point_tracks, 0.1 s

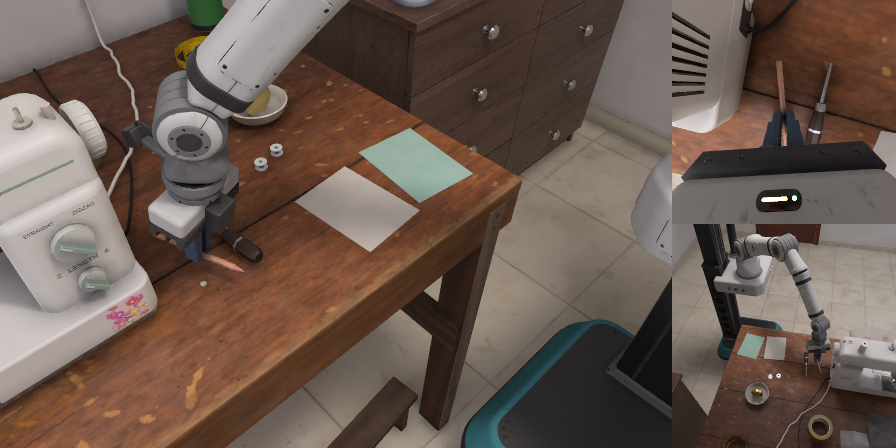R -179 31 735, -16 62 77, 47 -64 61, 7. Camera 1351, -3 -70 -71
0: (194.3, 184.8, 0.643)
1: (190.7, 253.8, 0.727)
2: (203.5, 240.0, 0.743)

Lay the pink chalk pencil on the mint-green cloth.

0: (197.9, 168.4, 0.632)
1: (195.6, 238.7, 0.718)
2: (205.3, 228.3, 0.730)
